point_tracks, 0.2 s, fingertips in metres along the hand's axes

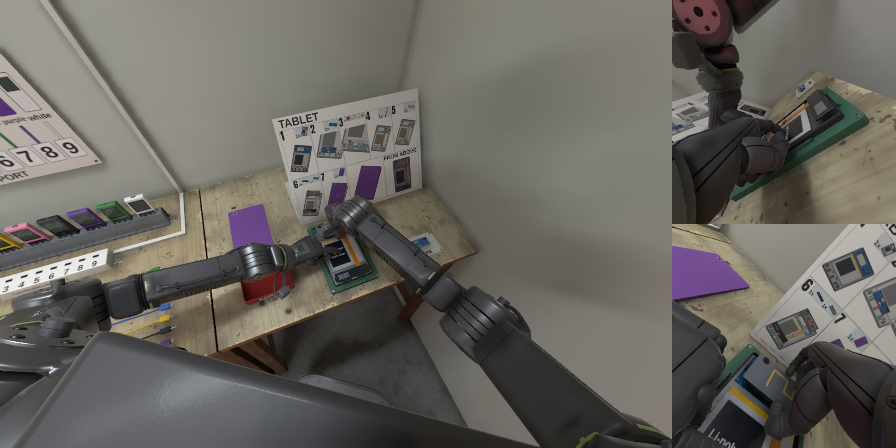R -8 12 746, -1 56 83, -36 -77 52, 21, tips 13 16 91, 14 62 92, 5 37 58, -8 35 52, -18 33 47. L -41 100 715, 30 38 87, -78 63 -1, 0, tips 27 -66 79, 24 -93 102, 5 -34 53, -8 -31 49, -19 -31 46. Base. Head 13 54. Camera 643, 0 -58 -81
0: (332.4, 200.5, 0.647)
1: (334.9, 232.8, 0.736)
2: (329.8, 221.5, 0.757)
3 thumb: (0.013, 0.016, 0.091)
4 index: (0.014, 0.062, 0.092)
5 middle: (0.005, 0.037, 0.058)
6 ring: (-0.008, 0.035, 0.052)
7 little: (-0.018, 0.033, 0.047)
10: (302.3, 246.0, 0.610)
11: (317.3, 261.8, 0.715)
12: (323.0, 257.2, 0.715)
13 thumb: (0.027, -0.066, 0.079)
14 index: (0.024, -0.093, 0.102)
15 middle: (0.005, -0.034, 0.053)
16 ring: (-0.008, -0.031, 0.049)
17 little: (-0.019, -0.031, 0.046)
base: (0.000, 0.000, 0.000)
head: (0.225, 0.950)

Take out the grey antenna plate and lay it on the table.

0: (332.3, 200.1, 0.648)
1: (333.9, 230.4, 0.740)
2: (330.7, 223.3, 0.754)
3 thumb: (0.013, 0.019, 0.090)
4 index: (0.014, 0.058, 0.090)
5 middle: (0.005, 0.037, 0.059)
7 little: (-0.018, 0.033, 0.046)
10: (303.3, 247.0, 0.616)
11: (316.8, 263.2, 0.720)
12: (322.5, 258.7, 0.721)
14 index: (0.022, -0.072, 0.106)
15 middle: (0.005, -0.034, 0.054)
16 ring: (-0.008, -0.031, 0.050)
